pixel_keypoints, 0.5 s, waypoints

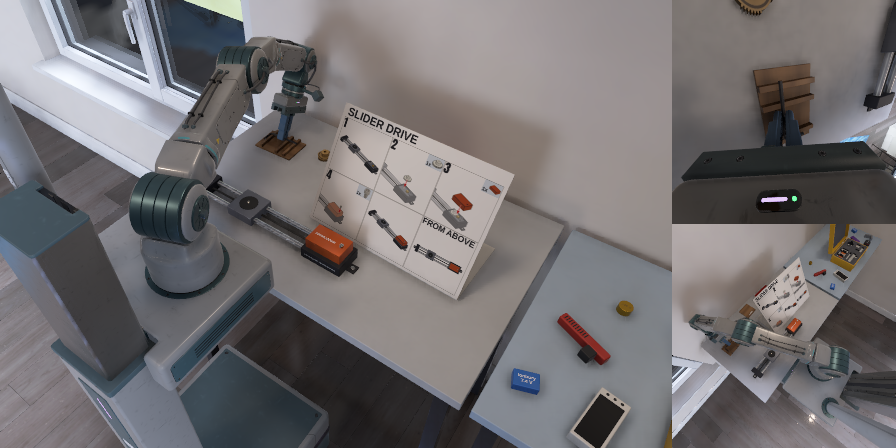R -155 -258 1545, -26 90 36, -48 21 -85, 4. Base. Camera 960, 0 -69 -72

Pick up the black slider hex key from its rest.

R456290466446350466443351470 B500500500
